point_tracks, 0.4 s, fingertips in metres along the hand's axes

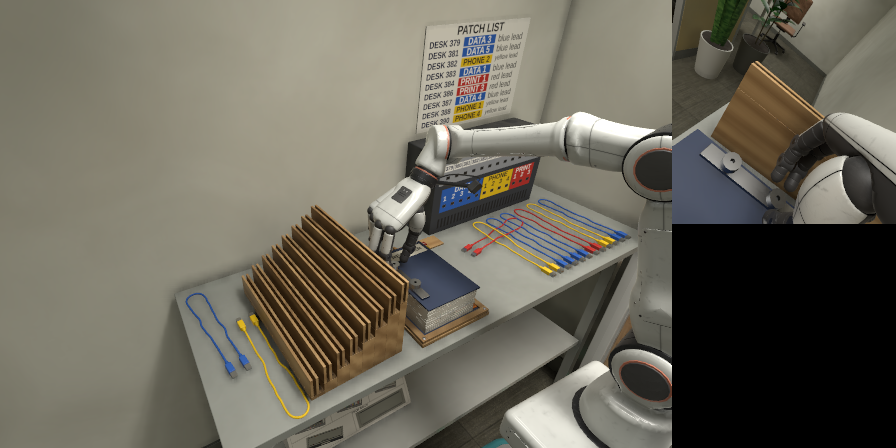R 143 86 953, -1 85 53, -83 29 -48, 34, tips 21 39 177, 34 94 178, 9 94 178, -14 57 94, -31 55 85. Base. Camera 705, -1 -85 -53
0: (399.4, 216.1, 0.889)
1: (402.8, 255.1, 0.966)
2: (386.0, 262.5, 0.940)
3 thumb: (0.021, 0.039, 0.177)
4 index: (0.034, 0.094, 0.178)
5 middle: (0.009, 0.094, 0.178)
6 ring: (-0.014, 0.057, 0.094)
7 little: (-0.031, 0.055, 0.085)
base: (0.000, 0.000, 0.000)

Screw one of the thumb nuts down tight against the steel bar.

0: (397.1, 216.9, 0.892)
1: (395.3, 254.4, 0.974)
2: (391.8, 265.9, 0.933)
3 thumb: (0.021, 0.042, 0.177)
4 index: (0.034, 0.092, 0.178)
5 middle: (0.009, 0.091, 0.178)
7 little: (-0.030, 0.055, 0.085)
